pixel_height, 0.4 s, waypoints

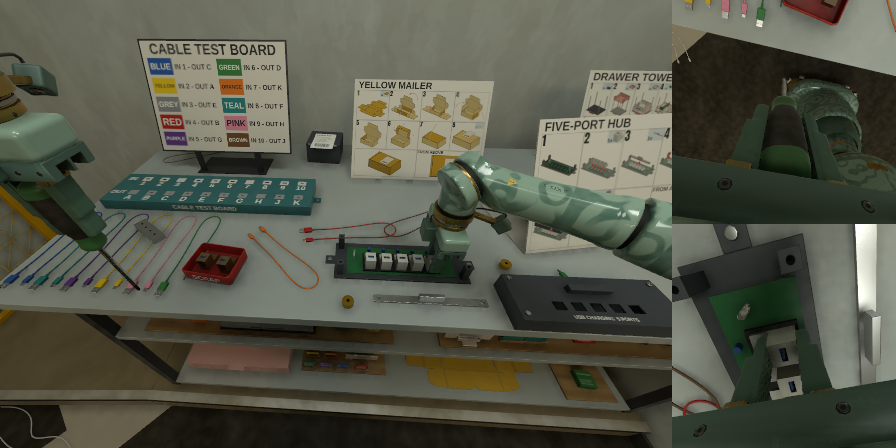R 212 435 352, 0 100 0, -6 0 -100, 23. L -307 202 222, 0 100 0, 100 0 -7, 29. Base. Camera 466, 0 68 74, 100 0 0

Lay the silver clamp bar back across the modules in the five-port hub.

R432261031499499499511 L075222264501500500490 B500500500
